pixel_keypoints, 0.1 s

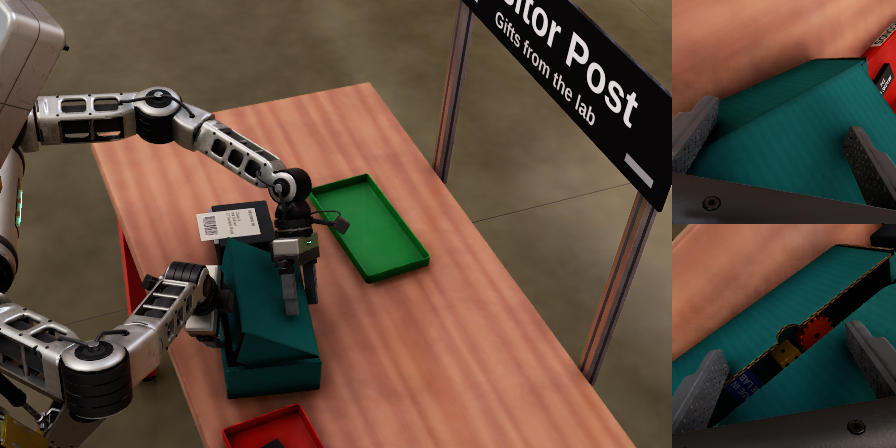R -204 158 1788, 13 32 94, 5 -95 32, 90. L -60 140 1831, 10 99 9, -30 11 -95, 95. Base. Camera 2239, 6 -73 -68

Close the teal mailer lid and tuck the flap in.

R366607504383686500387595504 L458525505453634507473615504 B500500500
